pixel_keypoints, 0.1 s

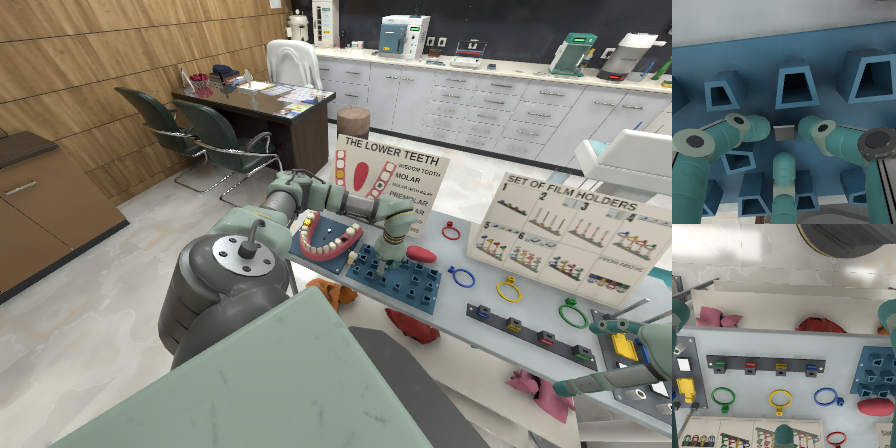R 405 228 322, 0 69 72, -58 -59 57, 142, tips 0 -82 147, 71 41 147, -71 41 147. L 164 141 746, 0 69 72, 100 5 -5, 26, tips 0 21 146, 18 -10 147, -19 -11 147. Base. Head 54 46. Camera 647, 0 -69 -72

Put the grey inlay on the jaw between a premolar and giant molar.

R871703500 L554528500554562500543561500t500495500i496503500m505503500 B500500500
